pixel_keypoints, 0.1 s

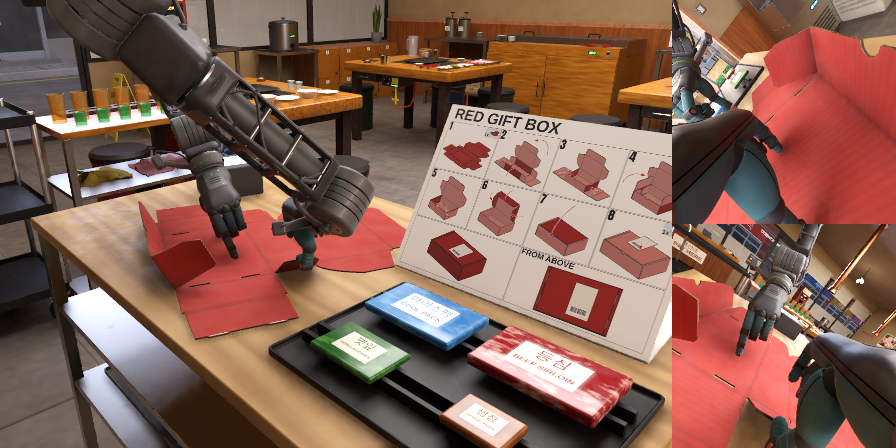R -67 44 943, -13 73 67, -33 -67 67, 28, tips 16 17 106, 16 77 108, 6 43 75, -10 41 66. L -205 35 1075, 19 89 42, -41 -32 86, 67, tips 17 11 123, 15 -98 126, 6 -44 74, -10 -40 66. Base. Camera 1262, -1 -93 -37

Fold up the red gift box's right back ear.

R464461502463562494455537493t500501499i500500500m500500500r500500500 L373449509386524504395544518t503496500i503502501m500500500r500500500
